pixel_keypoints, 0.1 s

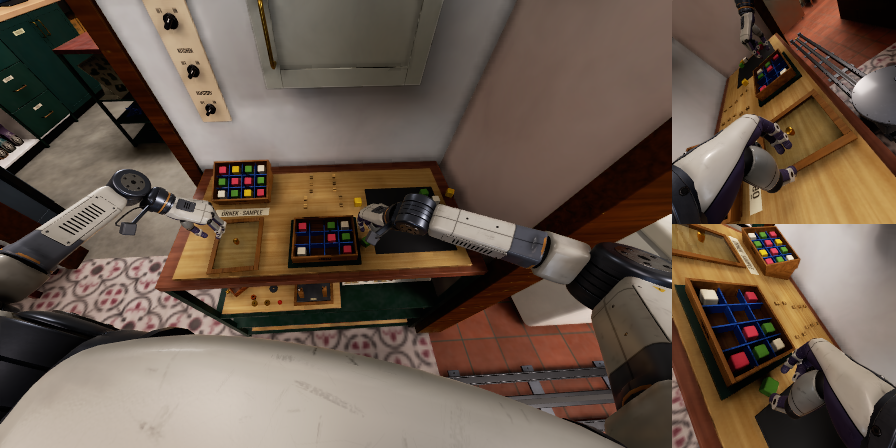R 97 30 685, 0 58 82, -58 -67 47, 21, tips 15 22 125, 15 71 126, 7 43 74, -10 41 66, -21 39 59. L -379 31 684, 0 58 82, -99 10 -7, 25, tips 14 -27 124, 24 -67 125, 7 -67 126, -10 -40 66, -21 -39 60. Base. Camera 644, 0 -58 -81

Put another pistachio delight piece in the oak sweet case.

R535479510534521511527511505t500500500i500500500m500500499r500500500l501500500 L354476500365515500384512501t500500500i500499500m500500500r500500499l500500500
